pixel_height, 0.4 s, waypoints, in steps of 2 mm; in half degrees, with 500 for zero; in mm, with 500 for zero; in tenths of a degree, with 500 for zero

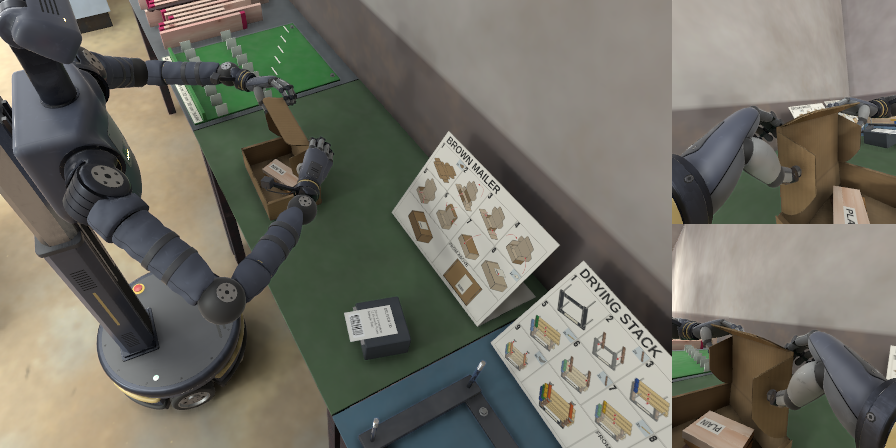R -80 931 967, -17 55 82, 47 -69 56, 57, tips 15 11 125, 21 82 125, 4 83 125, -12 83 122, -27 86 109. L -168 931 1164, 52 52 -68, -72 70 -1, 57, tips 16 -10 124, 21 -83 125, 4 -82 125, -12 -83 122, -27 -85 109. Base. Camera 1933, 0 79 61, 100 0 0

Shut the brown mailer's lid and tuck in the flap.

R302156498507503486499t500502499i500500500m500501500r500500500l500500500 L276110498507498486499t500500500i500500500r500501500l500499500 B500500500
